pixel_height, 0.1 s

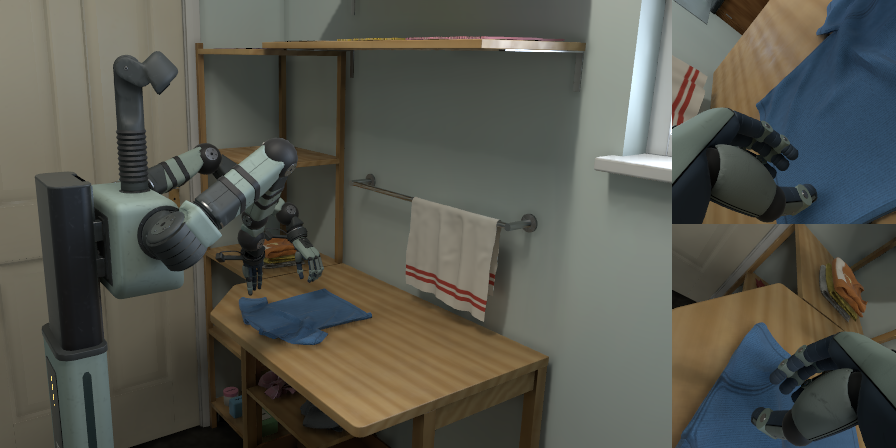R -231 640 1730, 2 100 -1, -7 1 100, 24, tips 13 21 104, 18 57 105, 3 58 105, -11 58 102. L -81 648 1860, -1 100 0, -73 -1 68, 24, tips 13 -21 105, 17 -58 105, 4 -58 106, -11 -58 102. Base. Camera 726, 0 25 97, 100 -1 0

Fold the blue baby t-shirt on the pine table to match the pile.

R246286083500496499501t500500500i500500500m500500500r500500500 L304276077500505500499t500500500i500499500m500500500r500500500 B500500500
